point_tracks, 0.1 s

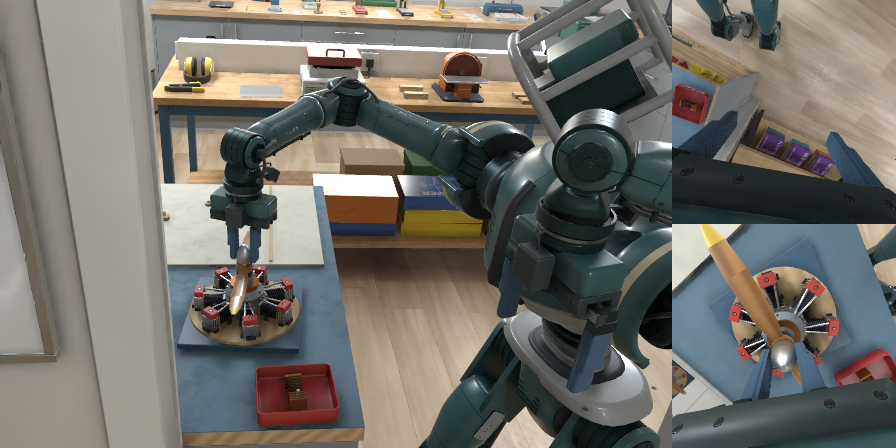R -170 55 1146, -6 88 47, 96 18 -23, 29. L 211 119 633, -6 88 47, 34 46 -82, 110. Base. Camera 743, 6 -88 -47
0: (242.7, 194.3, 1.089)
1: (231.4, 249.9, 1.151)
2: (255.6, 255.0, 1.140)
10: (568.1, 237.6, 0.576)
11: (582.7, 381.5, 0.580)
12: (504.7, 302.8, 0.686)
base: (0.000, 0.000, 0.000)

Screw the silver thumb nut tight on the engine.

0: (242.9, 194.0, 1.090)
1: (228.2, 248.9, 1.154)
2: (259.3, 255.5, 1.139)
10: (567.8, 237.5, 0.576)
11: (582.5, 381.3, 0.580)
12: (504.5, 302.8, 0.686)
